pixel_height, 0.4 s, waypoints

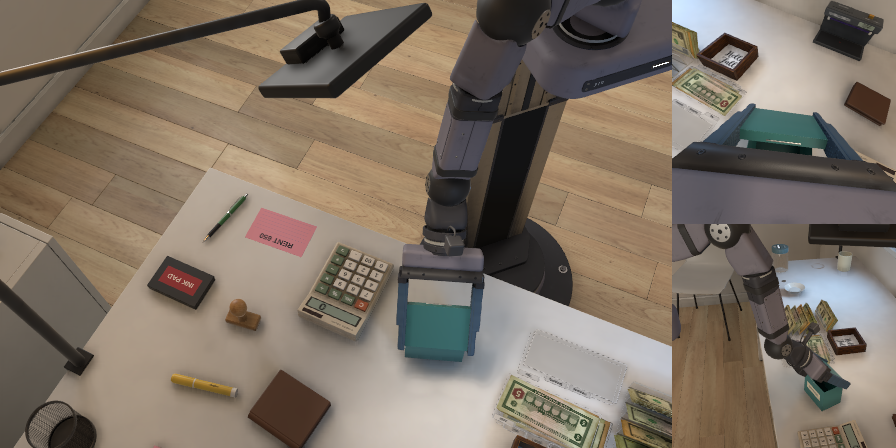R 101 1102 424, -8 70 -71, -99 0 11, 104. Camera 1187, -5 85 52, 100 6 0

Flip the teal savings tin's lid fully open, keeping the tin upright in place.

R435344083529501496486
